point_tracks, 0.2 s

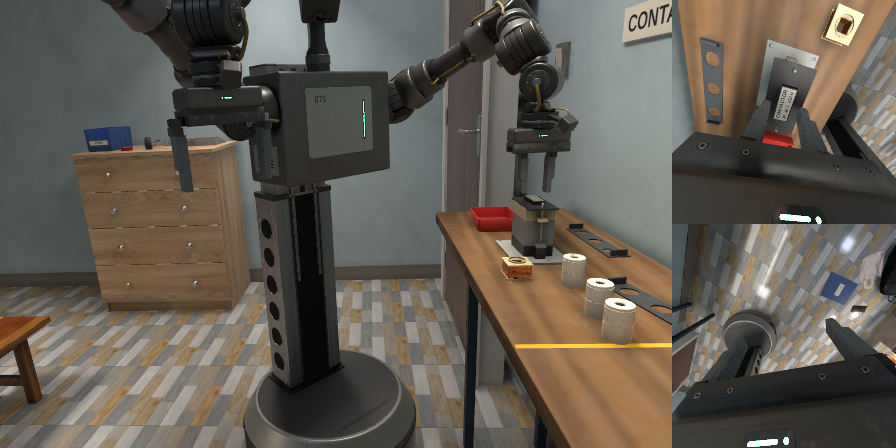R -153 -67 635, 5 96 27, -78 21 -60, 110. L 414 -78 934, 5 96 27, -100 4 4, 38. Base. Camera 1160, -5 -96 -27
0: (216.7, 87.0, 0.603)
1: (266.9, 169.2, 0.674)
2: (182.2, 182.5, 0.597)
10: (537.8, 127.0, 0.902)
11: (519.6, 186.3, 0.936)
12: (548.0, 185.0, 0.933)
base: (0.000, 0.000, 0.000)

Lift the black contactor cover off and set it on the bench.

0: (217.1, 86.9, 0.603)
1: (267.2, 169.1, 0.674)
2: (182.6, 182.3, 0.597)
10: (537.0, 135.7, 0.906)
11: (518.9, 194.4, 0.940)
12: (547.6, 193.4, 0.935)
